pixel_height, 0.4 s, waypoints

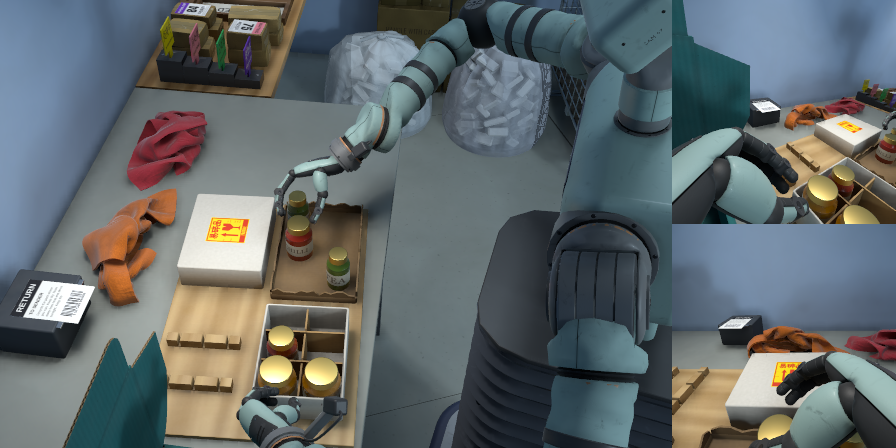R -73 923 925, -25 66 -70, -94 0 33, 47, tips 13 10 105, 18 69 105, 3 69 106. L -75 858 518, 27 64 72, 94 -1 -35, 14, tips 13 -26 105, 18 -53 105, 4 -53 106. Base. Camera 1037, 0 72 70, 100 1 0

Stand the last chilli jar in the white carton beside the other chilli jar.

R297222089500500500486t500507500i500492500m500491500 L281399179500500500501t500500500i500500500m500500500 B500500499
